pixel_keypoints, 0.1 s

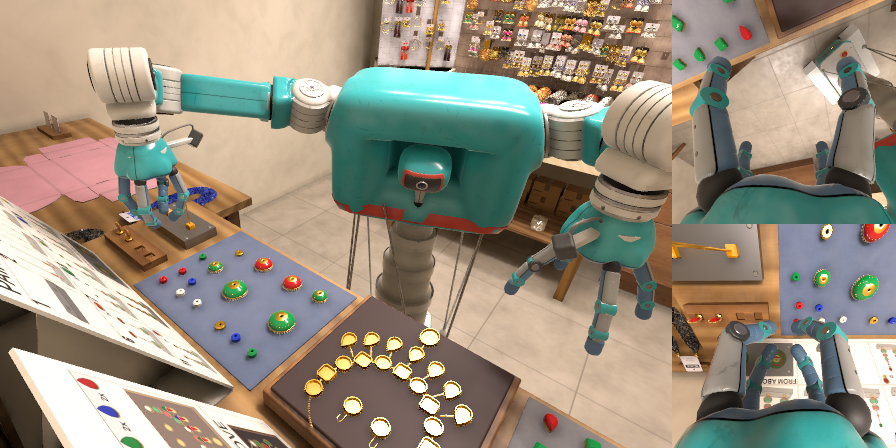R -287 -16 615, -3 85 53, 9 53 -84, 28, tips 0 -20 123, 20 0 123, 0 21 123, -20 0 123. L 291 90 460, -3 85 53, -97 -16 20, 126, tips 0 73 123, 73 0 123, 0 -73 123, -73 0 123. Base. Camera 431, 3 -85 -53

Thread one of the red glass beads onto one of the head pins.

R306436500327524499318549499t500500500i500500500m500500500r499500500 L779483501 B500500500
